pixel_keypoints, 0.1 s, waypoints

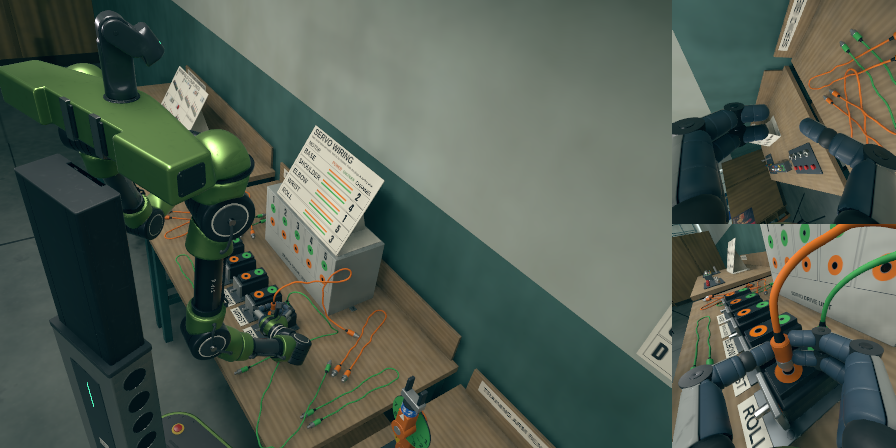R -209 272 1703, -10 -42 90, 98 13 17, 12, tips 0 -16 128, 12 12 129, -12 14 129. L -444 -227 1960, 24 -6 97, -30 94 13, 30, tips 0 24 130, 12 -22 130, -12 -22 130. Base. Camera 1359, 11 -80 -59

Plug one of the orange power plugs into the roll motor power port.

R437651503435620504440620503t500512493i500489494m500490495 L371409500384421500387402500t500500499i500500500m500500500 B500500500
